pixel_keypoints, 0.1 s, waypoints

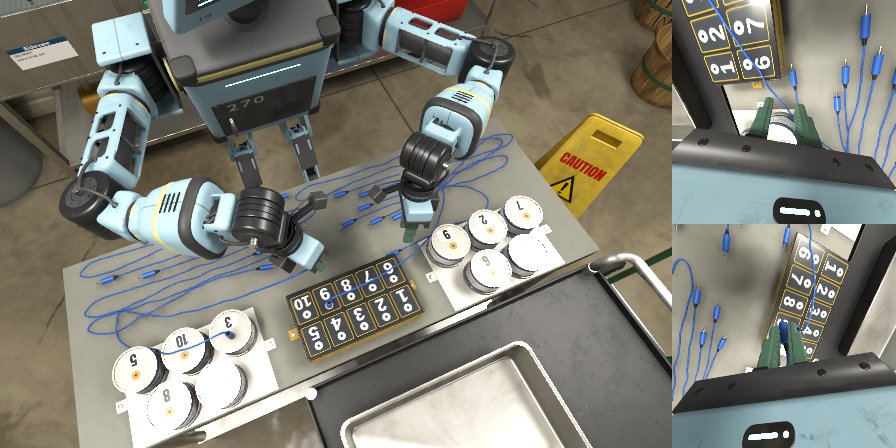R -39 75 736, 36 41 84, 77 37 -51, 12. L 155 14 832, -1 64 77, -3 -77 64, 30. Base. Camera 876, -1 -44 -90

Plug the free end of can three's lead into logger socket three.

R476526475491570467500576477 L581451497564499493570521499 B501500500
